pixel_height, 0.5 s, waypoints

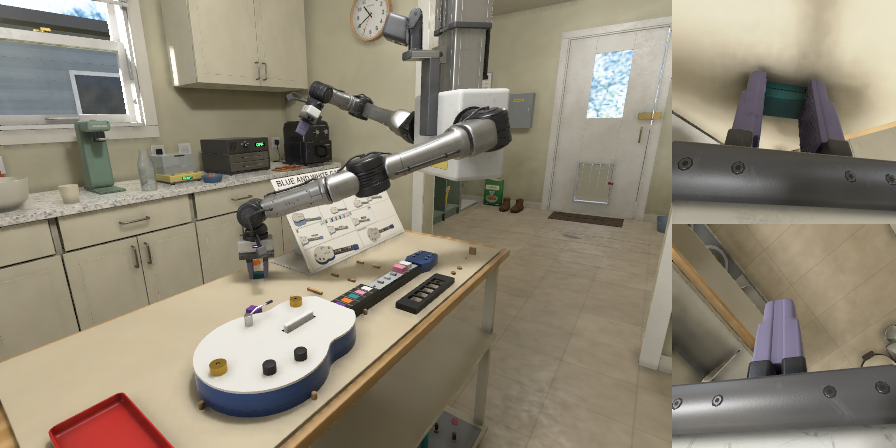R -143 38 1532, -50 85 -15, -34 -4 94, 0. L -232 409 971, 0 100 0, -99 0 -17, 30. Base. Camera 436, -1 27 96, 100 3 0

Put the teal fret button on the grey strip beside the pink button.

L259256074500476500471 B500500500
